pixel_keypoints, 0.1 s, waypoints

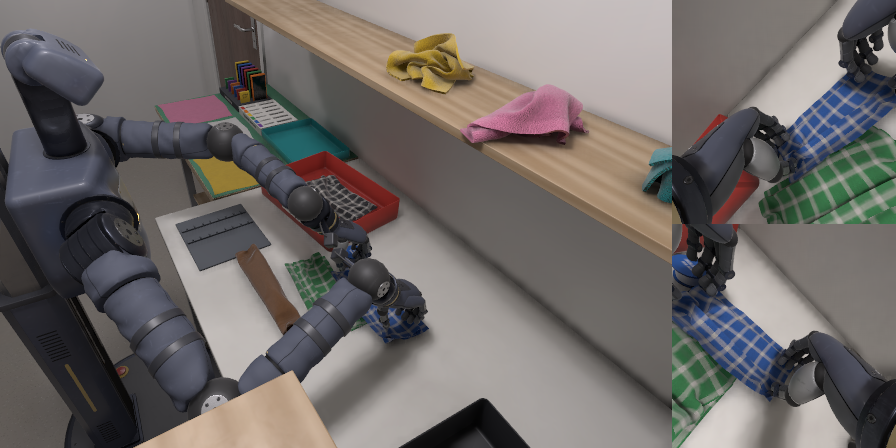R 124 201 937, -2 78 62, 77 -39 51, 29, tips 15 25 124, 21 69 125, 4 69 125, -13 69 121, -28 71 109. L 36 96 1048, -1 78 62, -93 22 -29, 29, tips 15 -25 124, 21 -69 125, 4 -69 125, -12 -69 121, -28 -71 109. Base. Camera 1588, 1 -78 -62

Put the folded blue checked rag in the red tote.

R561587510548651511562637507t500501500i500499500m500500500r500499500l500499500 L516508508507568509522563506t500500500i500500500m500501500r500501500l500501500 B500500500
